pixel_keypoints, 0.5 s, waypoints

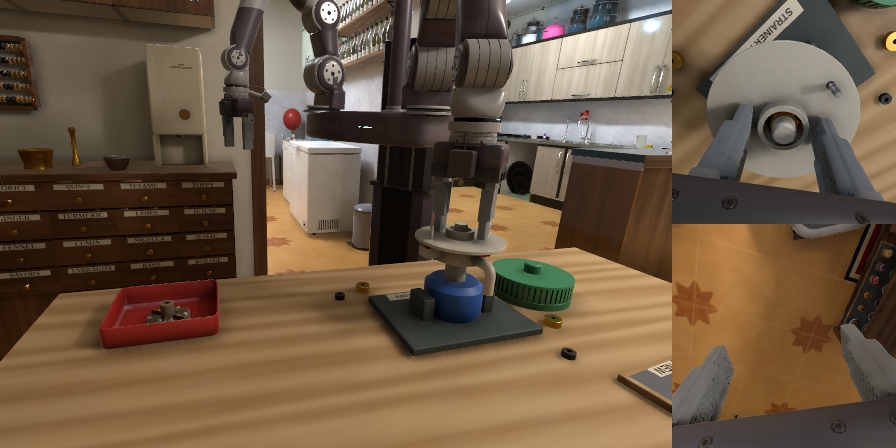R -279 -229 1062, -3 96 28, 69 22 -69, 94. L 188 3 558, -3 96 28, 82 18 -54, 53. Base. Camera 305, 3 -96 -27

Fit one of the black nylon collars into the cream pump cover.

R400313500 L613336498629466497582455498 B500500500
